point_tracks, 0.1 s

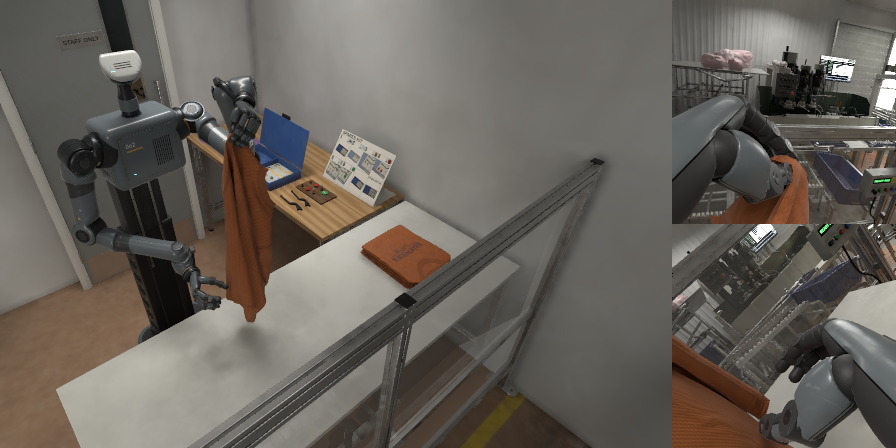R -410 246 1571, 96 26 -3, -19 60 -78, 47, tips 17 15 124, 26 78 125, 6 78 124, -15 79 121. L -292 -242 1260, -36 91 -21, -72 -12 69, 0, tips 16 -44 121, 24 -56 126, 6 -53 125, -13 -48 121. Base. Camera 2195, 2 -80 -60
0: (187.3, 283.2, 1.575)
1: (223.1, 285.6, 1.597)
2: (215.8, 299.1, 1.545)
3: (0.017, 0.015, 0.124)
4: (0.026, 0.078, 0.125)
5: (0.006, 0.078, 0.124)
6: (-0.015, 0.079, 0.121)
10: (249.2, 102.0, 1.285)
11: (230.4, 137.9, 1.267)
12: (234.3, 137.9, 1.253)
13: (0.016, -0.044, 0.121)
14: (0.024, -0.056, 0.126)
15: (0.006, -0.053, 0.125)
16: (-0.013, -0.048, 0.121)
base: (0.000, 0.000, 0.000)

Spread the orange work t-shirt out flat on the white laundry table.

0: (190.8, 282.6, 1.581)
1: (226.5, 285.0, 1.604)
2: (219.3, 298.5, 1.552)
4: (0.026, 0.079, 0.125)
6: (-0.016, 0.079, 0.121)
10: (249.1, 101.9, 1.285)
11: (230.3, 137.8, 1.266)
12: (234.2, 137.8, 1.253)
13: (0.021, -0.069, 0.108)
14: (0.022, -0.033, 0.115)
15: (0.006, -0.043, 0.120)
16: (-0.013, -0.047, 0.121)
